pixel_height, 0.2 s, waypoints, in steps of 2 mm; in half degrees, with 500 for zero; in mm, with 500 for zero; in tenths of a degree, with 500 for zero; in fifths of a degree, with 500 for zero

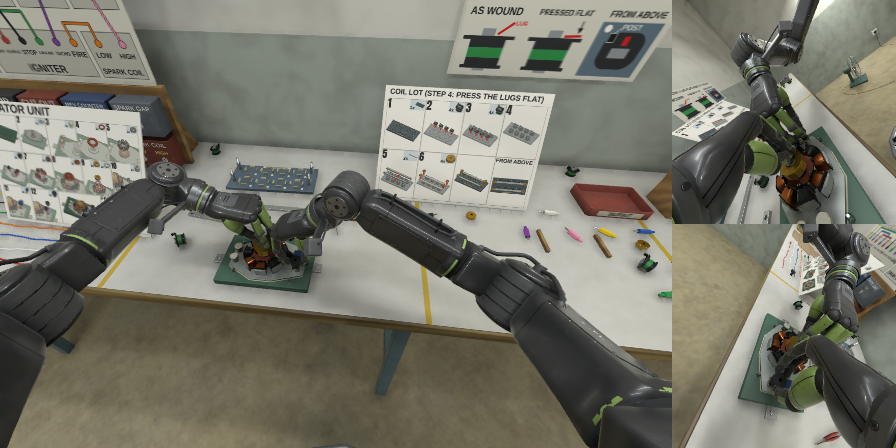R -89 511 392, -1 100 0, -95 -1 33, 17, tips 15 28 124, 24 60 125, 6 61 125, -10 43 56, -22 41 51. L -154 493 424, 42 90 -5, -90 43 11, 0, tips 16 -47 122, 25 -50 126, 6 -48 124, -10 -42 58, -22 -41 53. Base. Head -6 46. Camera 1376, 0 72 70, 100 0 0

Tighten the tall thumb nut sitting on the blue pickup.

R293257433500506500485t501518495i498491497m500490496r500500500l501500500 L264242440500500500500t500497499i498504499m500501499r500500499l500500499 B500500500 E500500
